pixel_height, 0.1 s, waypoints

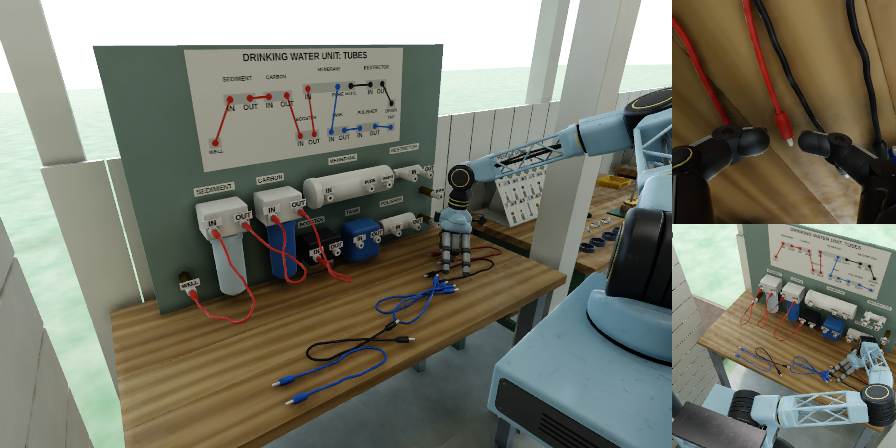R 351 607 1119, -12 99 -1, -5 -2 -100, 26, tips 0 -26 158, 30 125 157, 0 24 160, -30 125 157. Base. Camera 636, -1 39 92, 100 3 0

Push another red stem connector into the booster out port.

R445260010503508499499t500500500i500501499m500501500r500500500 B500500500
